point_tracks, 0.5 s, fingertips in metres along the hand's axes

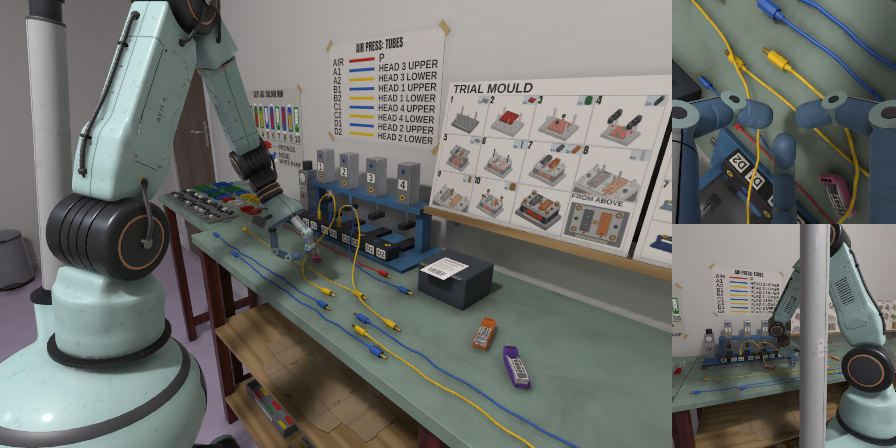R -69 71 867, 51 86 3, -47 25 85, 19, tips 0 -18 132, 15 9 133, -15 9 132. Base. Camera 438, -2 -94 -34
0: (278.7, 208.9, 0.864)
1: (308.8, 252.0, 0.850)
2: (301.9, 255.1, 0.884)
3 thumb: (0.000, -0.018, 0.132)
4 index: (0.015, 0.009, 0.133)
5 middle: (-0.015, 0.009, 0.132)
base: (0.000, 0.000, 0.000)

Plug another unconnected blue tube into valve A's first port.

0: (287.7, 239.7, 0.822)
1: (318.5, 286.2, 0.803)
2: (307.5, 290.9, 0.830)
3 thumb: (0.000, -0.018, 0.133)
